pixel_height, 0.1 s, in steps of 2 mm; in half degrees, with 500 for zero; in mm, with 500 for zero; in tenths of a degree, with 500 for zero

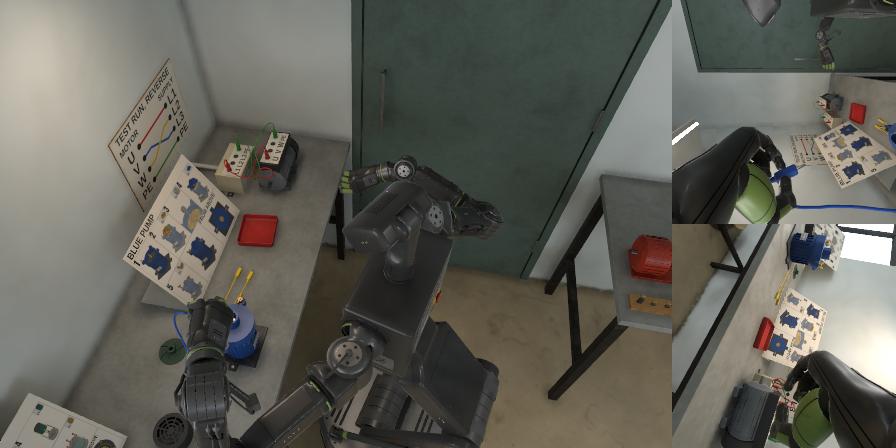R -5 1254 1138, -60 47 64, -73 0 -69, 8, tips 17 31 106, 18 64 108, 7 43 74, -10 41 66, -22 39 59. L -287 856 433, -65 59 48, -45 22 -87, 2, tips 18 -35 106, 18 -58 107, 7 -45 63, -10 -43 55, -22 -42 50. Base. Camera 2220, -2 80 61, 100 3 0

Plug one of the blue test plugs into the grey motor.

R345179483500500500501t500500500i500500500m500500500r500500499l500500500 L199305703505507516498t500492496i501509494m500500500r500500500l500500500 B500500500
